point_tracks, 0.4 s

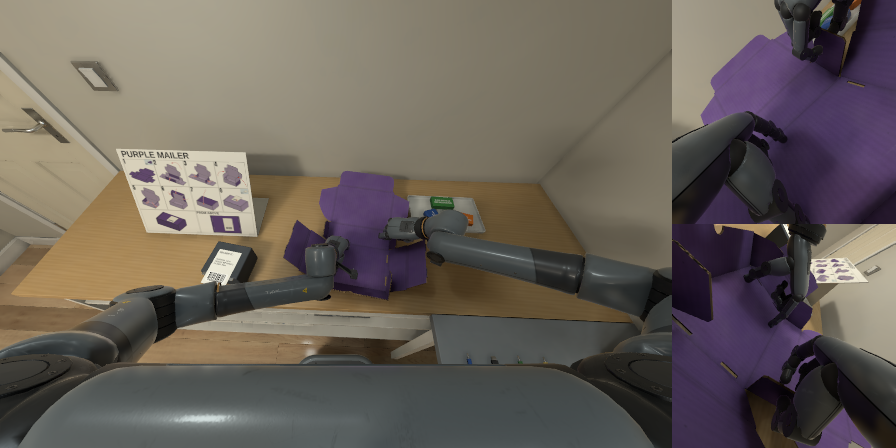R 196 46 765, 7 23 97, -97 -23 12, 5, tips 17 31 108, 25 61 108, 6 44 75, -13 40 67. L 12 119 768, 1 57 82, -32 78 -54, 63, tips 14 9 122, 28 -99 125, 6 -44 74, -13 -41 65. Base. Head 0 55. Camera 711, 0 -58 -82
0: (400.0, 229.0, 0.648)
1: (396.1, 237.2, 0.763)
2: (388.8, 235.5, 0.766)
3: (0.017, 0.031, 0.108)
4: (0.025, 0.061, 0.108)
5: (0.006, 0.044, 0.075)
6: (-0.013, 0.040, 0.067)
10: (338.8, 240.1, 0.669)
11: (334.7, 268.6, 0.746)
12: (342.3, 247.5, 0.790)
13: (0.014, 0.009, 0.122)
14: (0.028, -0.099, 0.125)
15: (0.006, -0.044, 0.074)
16: (-0.013, -0.041, 0.065)
base: (0.000, 0.000, 0.000)
head: (0.002, 0.959)

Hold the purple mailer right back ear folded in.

0: (399.8, 228.5, 0.652)
1: (395.3, 236.7, 0.767)
2: (389.3, 235.3, 0.769)
3: (0.017, 0.036, 0.108)
4: (0.025, 0.057, 0.109)
5: (0.006, 0.044, 0.074)
6: (-0.013, 0.040, 0.066)
10: (337.8, 242.8, 0.688)
11: (333.7, 269.2, 0.765)
12: (339.6, 252.5, 0.804)
13: (0.016, 0.004, 0.124)
14: (0.028, -0.097, 0.125)
16: (-0.013, -0.040, 0.065)
